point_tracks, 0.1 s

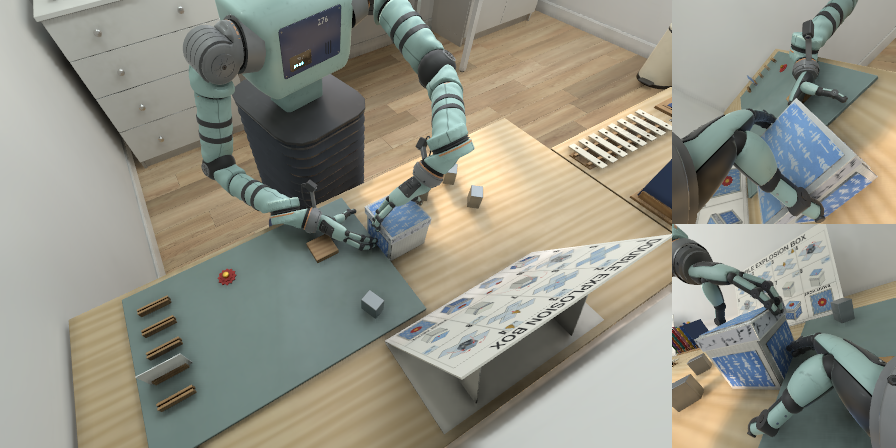R 71 5 879, 87 -12 48, 42 69 -59, 81, tips 12 -16 100, 18 95 101, 4 96 102. L 144 -20 807, 5 59 80, 87 -42 25, 81, tips 14 22 96, 18 -101 97, 3 -101 99. Base. Camera 740, -7 -59 -80
0: (320.9, 231.2, 0.821)
1: (354.0, 211.6, 0.908)
2: (372.5, 239.3, 0.849)
3: (0.012, -0.016, 0.100)
4: (0.018, 0.095, 0.101)
5: (0.004, 0.096, 0.102)
10: (402.1, 178.5, 0.711)
11: (414.5, 205.6, 0.820)
12: (378.7, 223.5, 0.795)
13: (0.014, 0.022, 0.096)
14: (0.018, -0.101, 0.097)
15: (0.003, -0.101, 0.099)
base: (0.000, 0.000, 0.000)

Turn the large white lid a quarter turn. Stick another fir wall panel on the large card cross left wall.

0: (320.9, 231.4, 0.821)
1: (354.0, 211.8, 0.908)
2: (372.6, 239.5, 0.849)
3: (0.013, -0.016, 0.100)
10: (402.6, 179.6, 0.710)
11: (415.2, 206.4, 0.819)
12: (379.4, 224.5, 0.794)
13: (0.015, 0.020, 0.097)
14: (0.018, -0.096, 0.099)
15: (0.003, -0.100, 0.099)
